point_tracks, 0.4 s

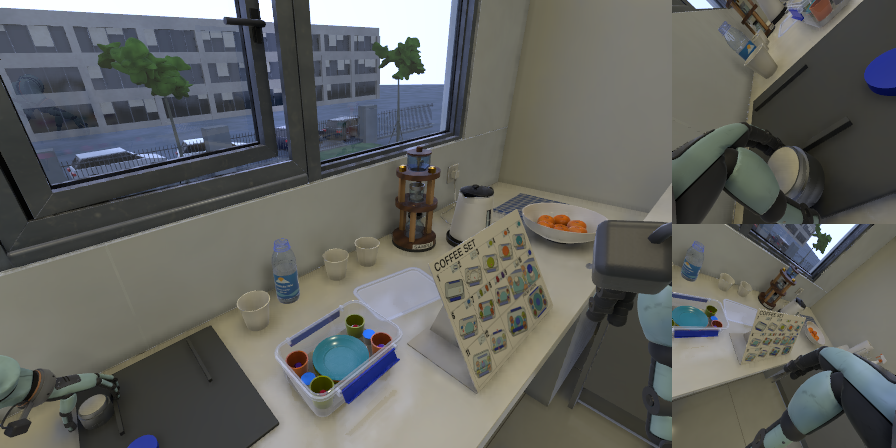R 196 90 212, 5 90 43, 38 -41 83, 81, tips 13 -10 103, 18 89 104, 3 90 105. L -507 390 666, 5 90 43, -53 39 -75, 68, tips 12 1 104, 18 -80 105, 4 -79 105. Base. Camera 1394, -5 -90 -43
0: (707.6, 187.2, 0.161)
1: (664.0, 429.8, 0.170)
2: (603.2, 309.9, 0.254)
3: (0.013, -0.010, 0.103)
4: (0.018, 0.089, 0.104)
5: (0.003, 0.090, 0.105)
10: (70.4, 368.2, 0.615)
11: (69.2, 426.7, 0.633)
12: (115.7, 391.9, 0.699)
13: (0.012, 0.001, 0.104)
14: (0.018, -0.080, 0.105)
15: (0.004, -0.079, 0.105)
base: (0.000, 0.000, 0.000)

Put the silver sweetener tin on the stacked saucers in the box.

0: (708.2, 187.2, 0.161)
1: (664.1, 429.9, 0.170)
2: (603.3, 309.9, 0.254)
10: (70.2, 368.2, 0.614)
11: (71.9, 424.6, 0.636)
12: (113.2, 393.7, 0.695)
13: (0.012, -0.005, 0.104)
14: (0.018, -0.075, 0.105)
15: (0.004, -0.074, 0.105)
